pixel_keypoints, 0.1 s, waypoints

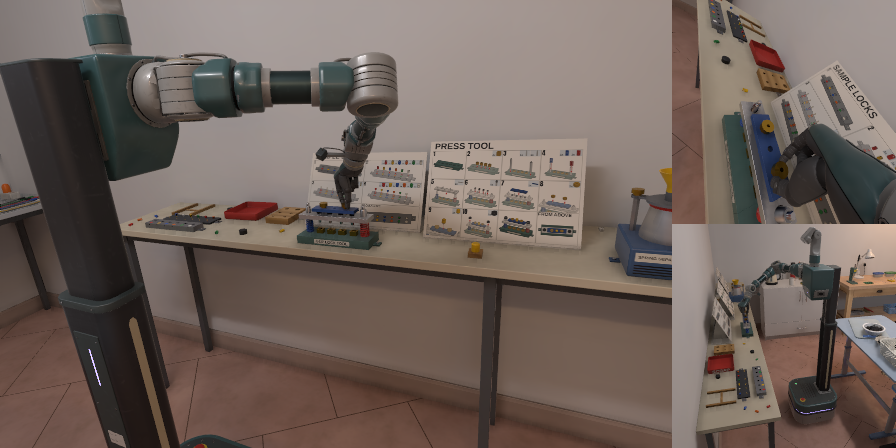R 28 -63 1237, 9 95 31, -34 -26 90, 10, tips 16 29 124, 16 63 126, 6 45 62, -10 43 55, -22 42 51. Base. Camera 457, -8 -95 -31

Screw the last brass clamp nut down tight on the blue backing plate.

R505409500510469504507467497t500499500i500501500m500500500r500499500l501499501 B500500501
